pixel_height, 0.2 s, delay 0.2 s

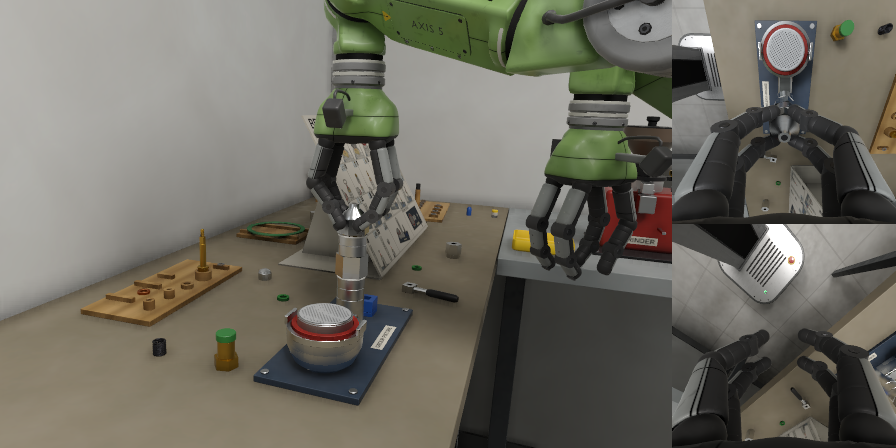R 282 166 578, 0 100 0, -92 0 -40, 31, tips 18 -23 146, 18 24 147, -18 24 147, -18 -24 147. L 26 132 609, 1 100 0, -93 1 36, 7, tips 20 11 144, 18 -12 145, -18 -11 145, -18 12 145. Base. Camera 287, 1 22 97, 100 -3 0

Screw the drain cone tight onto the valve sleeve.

R576259120500500500501t500500500i500500500m500500500r500500500 L352216155501600501493t499484492i500528484m500526485r500473485 B500500500
